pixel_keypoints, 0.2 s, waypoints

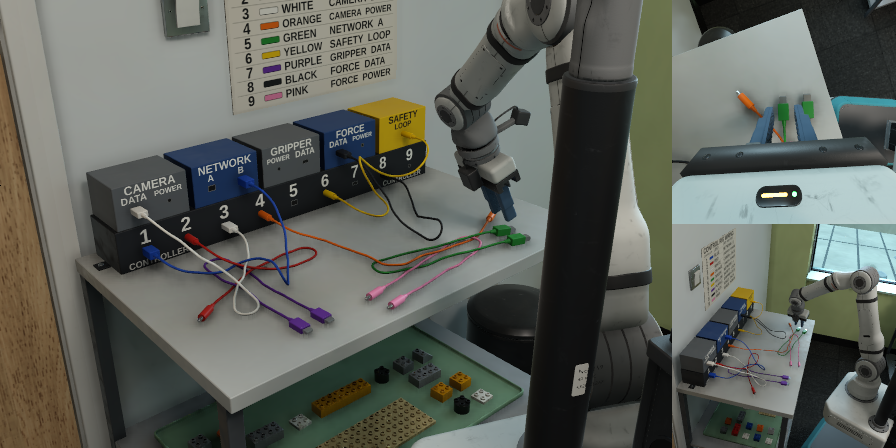R 290 -26 1303, 40 74 53, 43 36 -83, 28. Camera 574, -2 -91 -42

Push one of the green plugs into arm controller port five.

R640422511
